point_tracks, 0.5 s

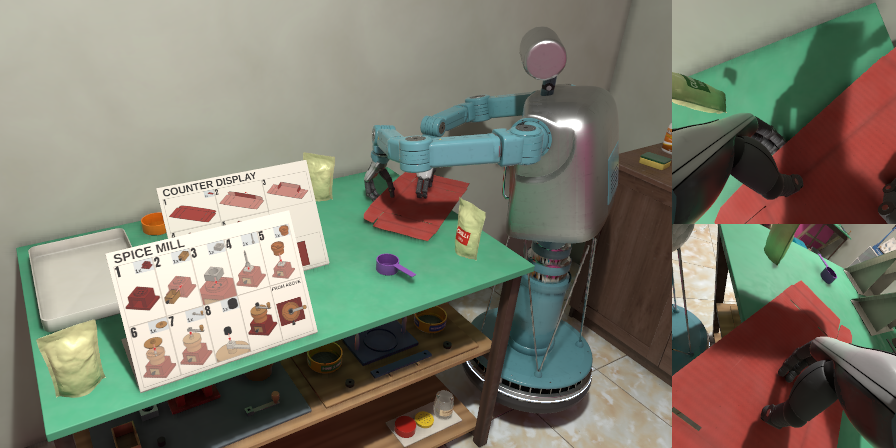R 317 -118 2071, 10 72 68, -43 65 -63, 47, tips 15 14 125, 21 75 124, 4 76 124. L 168 -95 2016, 46 86 22, 77 -27 -58, 34, tips 15 -23 124, 21 -73 125, 4 -71 125. Base. Camera 936, 2 -87 -49
0: (426.0, 161.8, 1.989)
1: (428.9, 183.3, 2.092)
2: (422.4, 195.1, 2.050)
3: (0.015, 0.014, 0.125)
4: (0.021, 0.075, 0.124)
5: (0.004, 0.076, 0.124)
10: (368.8, 163.8, 1.989)
11: (391.1, 192.7, 2.000)
12: (378.1, 197.3, 2.031)
13: (0.015, -0.023, 0.124)
14: (0.021, -0.073, 0.125)
15: (0.004, -0.071, 0.125)
base: (0.000, 0.000, 0.000)

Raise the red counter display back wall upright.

0: (425.9, 164.2, 1.995)
1: (429.4, 184.4, 2.101)
2: (422.1, 197.9, 2.054)
4: (0.021, 0.086, 0.127)
5: (0.004, 0.084, 0.126)
10: (386.4, 156.9, 1.948)
11: (400.9, 190.2, 1.979)
12: (386.7, 191.0, 2.005)
13: (0.015, -0.023, 0.125)
14: (0.021, -0.068, 0.126)
15: (0.004, -0.070, 0.125)
